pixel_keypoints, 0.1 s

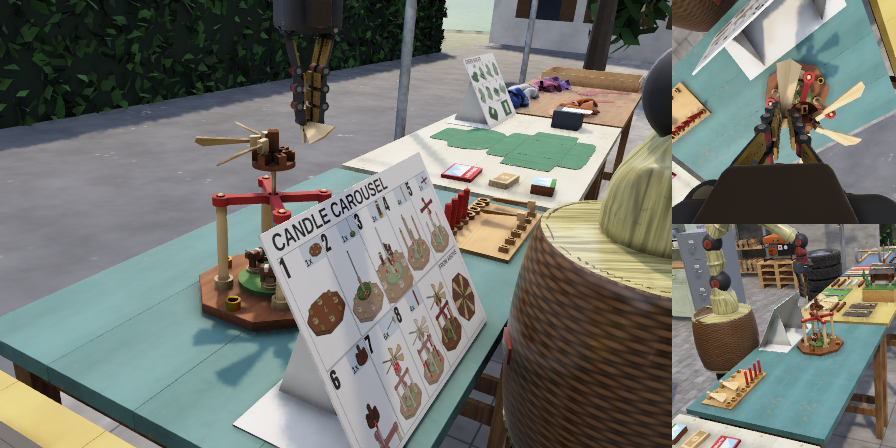R -43 -172 885, -2 93 37, -89 16 -43, 10. Base. Camera 500, 5 -93 -38

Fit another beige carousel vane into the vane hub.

R452209480458333479447335481 B500500500
